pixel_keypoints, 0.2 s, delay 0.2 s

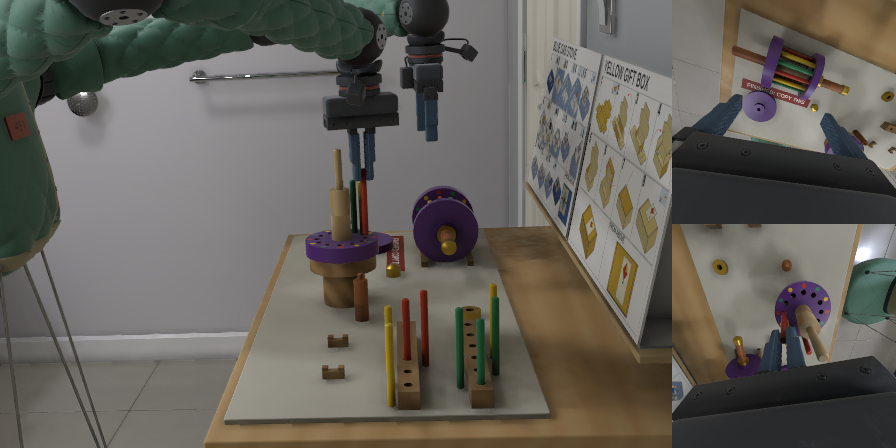R 42 -81 1428, 5 97 25, -99 9 -13, 8. L 166 -173 1666, 5 96 26, 4 26 -97, 110. Camera 509, -5 -97 -26

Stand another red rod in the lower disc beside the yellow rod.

R523315502533429501520430502 L588259500594366500585350500
